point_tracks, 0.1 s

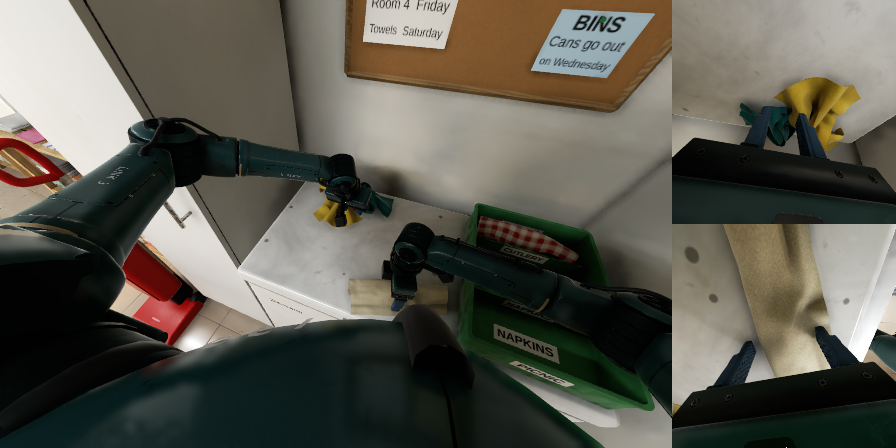R 153 170 602, 2 64 76, -12 76 -64, 84. L 50 -45 687, 18 31 93, -90 -32 28, 35. Base. Camera 582, 0 -66 -75
0: (403.7, 265.2, 0.510)
1: (393.2, 270.7, 0.636)
2: (394.7, 308.6, 0.569)
10: (346.2, 189.6, 0.576)
11: (343.3, 204.9, 0.695)
12: (360.6, 210.5, 0.680)
base: (0.000, 0.000, 0.000)

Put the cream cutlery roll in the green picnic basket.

0: (403.6, 264.7, 0.511)
1: (393.2, 270.5, 0.636)
2: (394.7, 308.3, 0.569)
10: (346.3, 189.7, 0.576)
11: (343.3, 204.9, 0.695)
12: (360.6, 210.6, 0.680)
